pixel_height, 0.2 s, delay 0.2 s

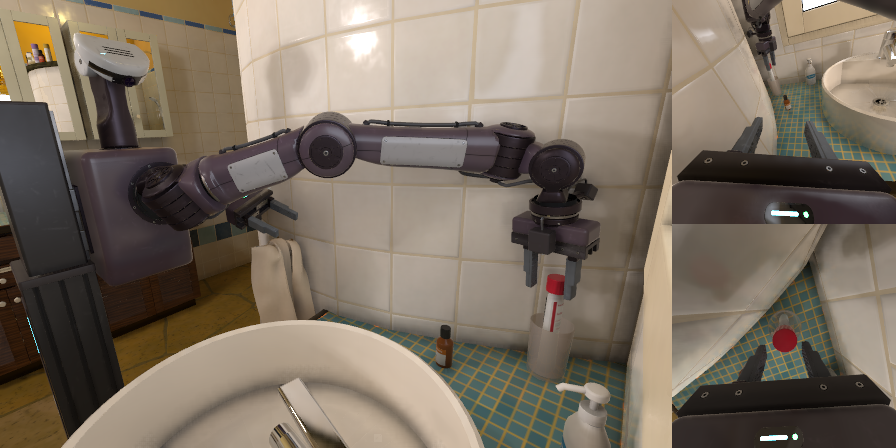R 356 266 510, 12 99 6, 54 -2 -84, 50. L -127 190 707, 84 34 -43, -53 32 -79, 60. Camera 451, -1 27 96, 100 4 0

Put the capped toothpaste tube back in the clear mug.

R549280192 L282222260500500500500
